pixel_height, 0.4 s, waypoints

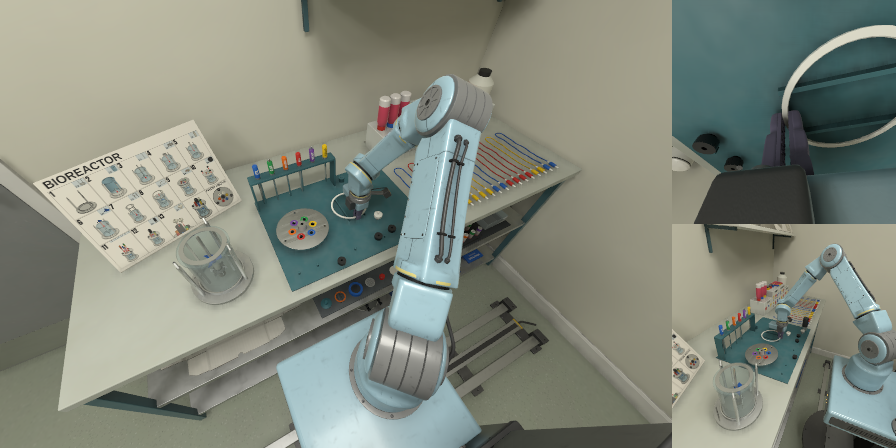R 74 684 595, 0 100 1, -45 -1 89, 5. Base. Camera 710, 0 78 63, 100 0 0

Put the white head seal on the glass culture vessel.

R357209050500500500495 B500500500
